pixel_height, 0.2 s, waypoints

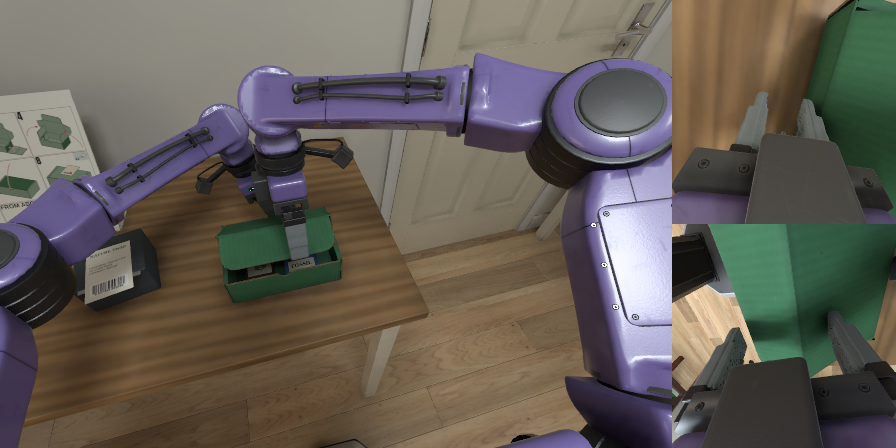R -71 412 340, 4 99 -16, -26 17 95, 93. L -138 507 486, 25 97 7, 27 0 -96, 36. Base. Camera 571, 0 76 65, 100 0 0

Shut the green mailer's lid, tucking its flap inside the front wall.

R293231155494499499500 L272205065500500500500 B500500500
